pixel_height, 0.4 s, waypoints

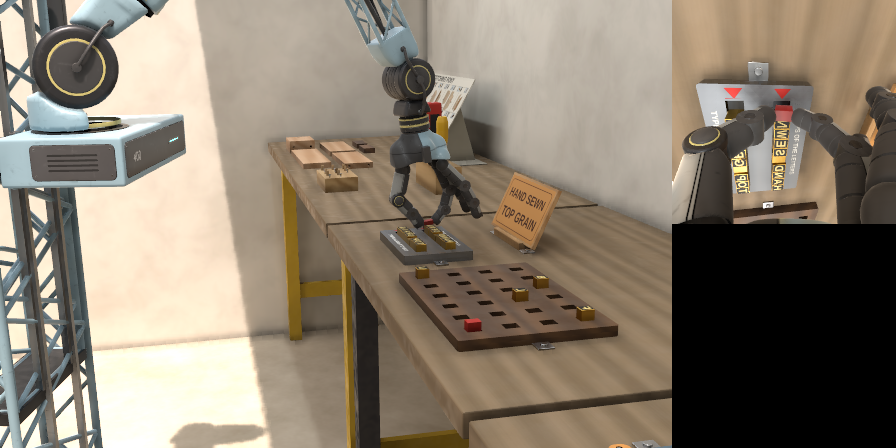R 174 368 1589, 13 99 3, 97 -13 19, 16, tips 0 -21 175, 30 95 176, 0 18 178, -30 94 176. Camera 402, -1 23 97, 100 3 0

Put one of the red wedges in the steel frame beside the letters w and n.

R426217029498500509485t500505499i500500500m500492497r500500500
